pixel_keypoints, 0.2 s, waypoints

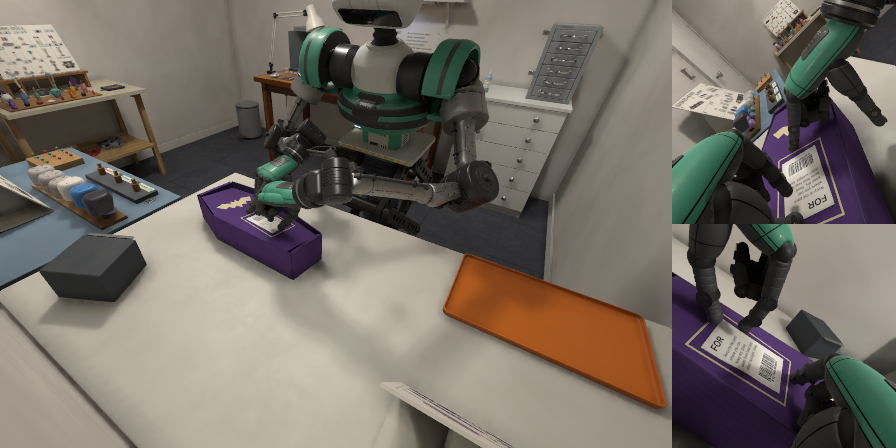R -170 -42 785, -24 90 37, -66 13 -74, 74, tips 15 -12 123, 15 108 123, 6 44 74, -10 41 66, -21 39 59. L -134 -7 677, -32 69 65, 77 59 -24, 6, tips 15 -31 124, 15 -62 126, 7 -43 74, -10 -40 66, -21 -39 60. Base. Camera 1272, 3 -81 -59

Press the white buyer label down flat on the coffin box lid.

R441412502446475498421481514t500500501i501489504m500500500r500500499l500500499 L452433496444500498437493496t500499500i501501500m500500500r500500500l501500499 B500500500
